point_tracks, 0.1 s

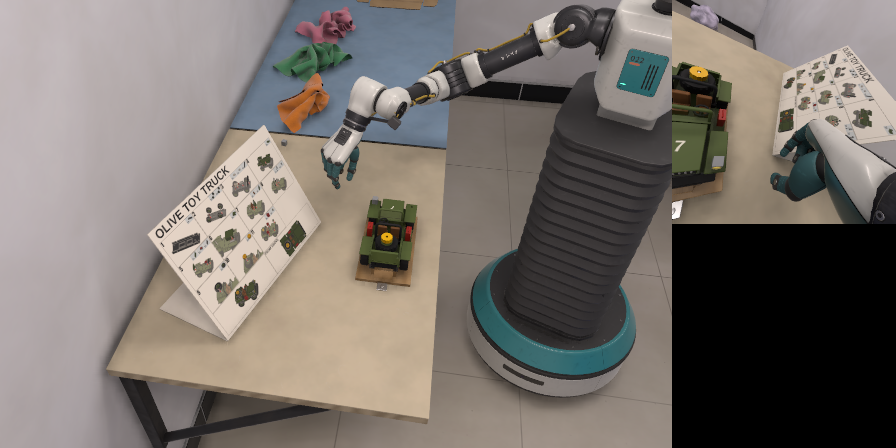R 19 -110 1507, 2 73 69, -69 50 -51, 16, tips 15 26 124, 15 68 126, 6 44 74, -10 40 66, -21 39 60. Base. Camera 1877, -1 -72 -70
0: (342.0, 140.3, 1.425)
1: (347.3, 176.0, 1.516)
2: (337.7, 182.6, 1.498)
3: (0.015, 0.026, 0.124)
4: (0.015, 0.068, 0.126)
5: (0.006, 0.044, 0.074)
6: (-0.010, 0.040, 0.066)
7: (-0.021, 0.039, 0.060)
base: (0.000, 0.000, 0.000)

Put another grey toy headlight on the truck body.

0: (341.7, 140.6, 1.425)
1: (347.0, 176.3, 1.517)
2: (337.4, 182.9, 1.498)
4: (0.015, 0.069, 0.126)
7: (-0.021, 0.039, 0.059)
base: (0.032, 0.004, -0.076)
